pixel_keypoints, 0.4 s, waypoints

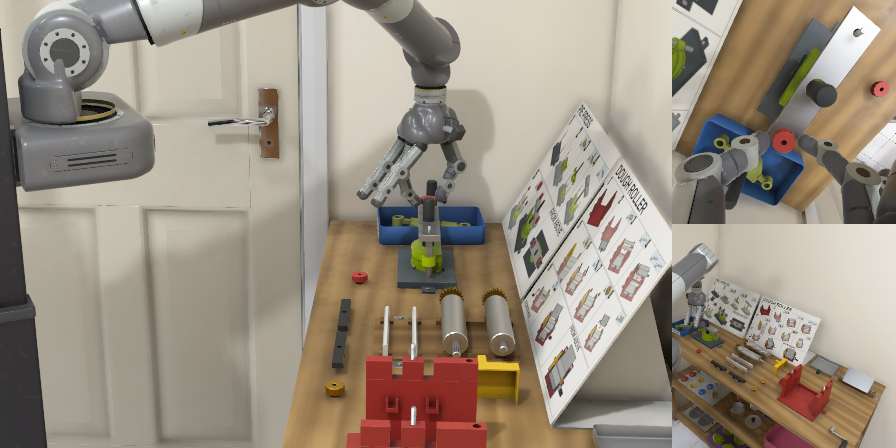R 173 -57 2104, 1 95 32, -90 15 -42, 32, tips 0 -29 176, 30 124 157, 0 27 178, -30 122 160. Base. Camera 1551, 0 -95 -32

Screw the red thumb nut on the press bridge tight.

R592361500600451499581456501t500504500m500496500r500504496 B500500500
